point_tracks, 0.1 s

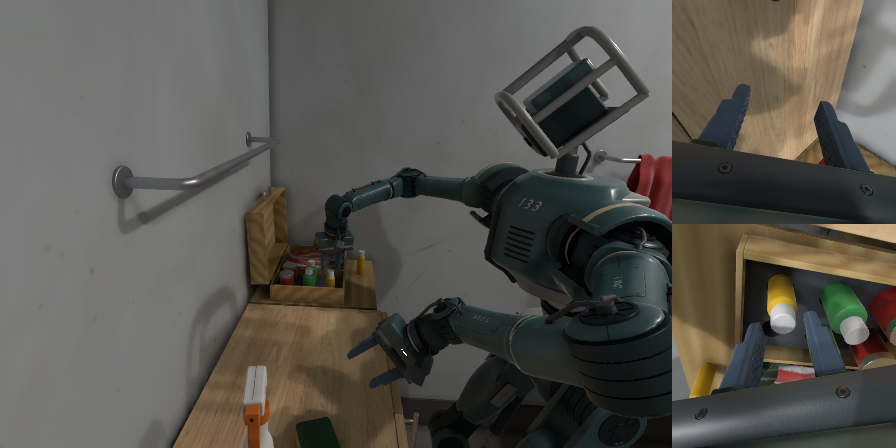R -17 136 1197, -11 88 47, -93 7 -36, 36. L 56 276 747, -69 55 47, -61 -79 4, 58. Base. Camera 585, 3 -95 -30
0: (333.9, 233.3, 1.141)
1: (338.0, 265.9, 1.208)
2: (321.1, 267.9, 1.187)
10: (412.6, 341.0, 0.690)
11: (351.5, 349.9, 0.749)
12: (376.3, 382.9, 0.745)
base: (0.000, 0.000, 0.000)

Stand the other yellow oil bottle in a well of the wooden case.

0: (335.2, 226.9, 1.143)
1: (339.5, 259.6, 1.210)
2: (322.3, 261.7, 1.190)
10: (412.7, 340.9, 0.690)
11: (351.6, 349.8, 0.749)
12: (376.4, 382.8, 0.745)
